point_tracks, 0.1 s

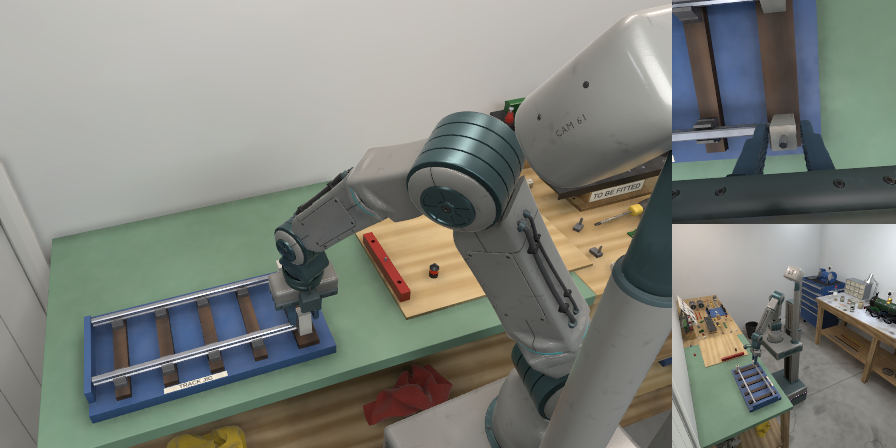R -60 167 1020, -4 66 75, 94 -23 25, 33. Camera 846, -1 -78 -63
0: (302.3, 275.3, 0.930)
1: (288.6, 317.5, 1.014)
2: (316.1, 309.8, 1.027)

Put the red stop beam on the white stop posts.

0: (302.0, 267.6, 0.919)
1: (288.2, 310.9, 1.003)
2: (316.0, 303.2, 1.016)
